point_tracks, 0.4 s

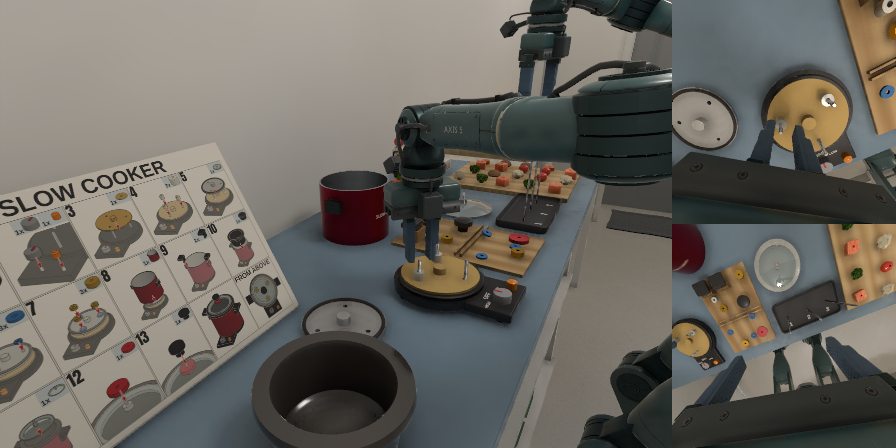R 409 -258 863, 4 92 38, 70 -30 65, 110. L 140 48 703, 5 92 38, 98 -13 17, 25. Base. Camera 399, -4 -92 -38
0: (543.9, 32.3, 0.817)
1: (522.0, 100.4, 0.821)
2: (547.3, 93.4, 0.905)
10: (421.0, 182.3, 0.657)
11: (431.9, 249.8, 0.707)
12: (406.5, 253.5, 0.699)
base: (0.000, 0.000, 0.000)

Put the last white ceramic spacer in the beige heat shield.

0: (543.7, 32.4, 0.818)
1: (521.9, 100.4, 0.822)
2: (547.2, 93.4, 0.906)
10: (426.4, 153.1, 0.723)
11: (433.6, 215.6, 0.778)
12: (414.5, 221.0, 0.759)
